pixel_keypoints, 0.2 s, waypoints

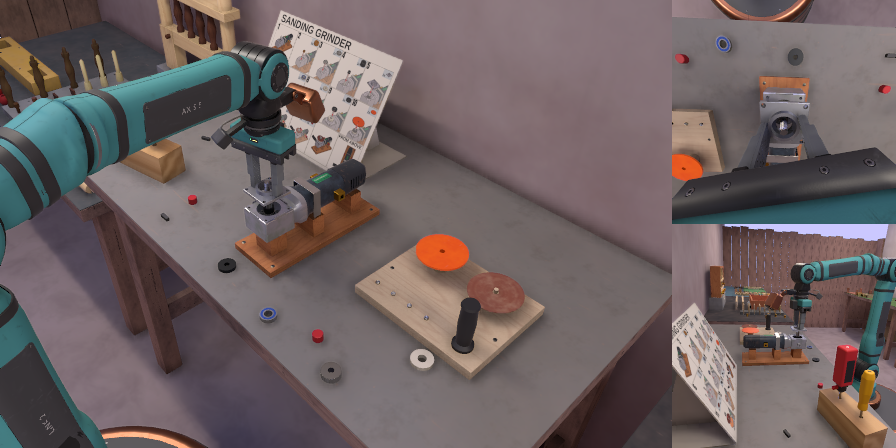R -129 -74 1113, -1 78 63, -84 -34 41, 40. Base. Camera 810, 0 -78 -63

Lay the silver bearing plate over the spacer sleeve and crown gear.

R427377517442465518421452514 B499500500
